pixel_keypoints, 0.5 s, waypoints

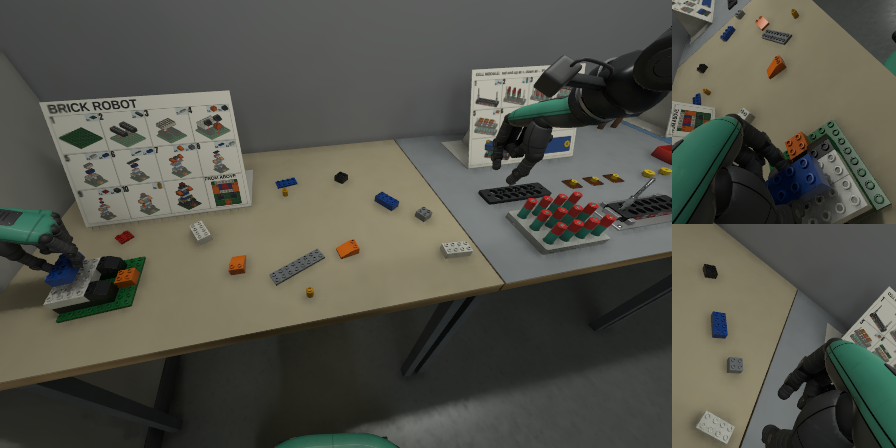R 289 -93 437, 0 71 71, -13 -70 70, 15, tips 15 25 125, 15 68 125, 6 44 75, -10 40 67, -22 39 60. L -519 78 485, 1 71 71, -96 21 -20, 14, tips 15 -27 124, 16 -67 125, 7 -45 63, -10 -42 56, -22 -42 51. Base. Head -2 40. Camera 484, 0 -71 -71

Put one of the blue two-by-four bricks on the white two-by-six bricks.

R707307500674427496660408504t500500500i500500500m499500499r500500500l500500500 L168495503220564505232561500t502477493i502522493m500500500r500500500l501500500 B500500500
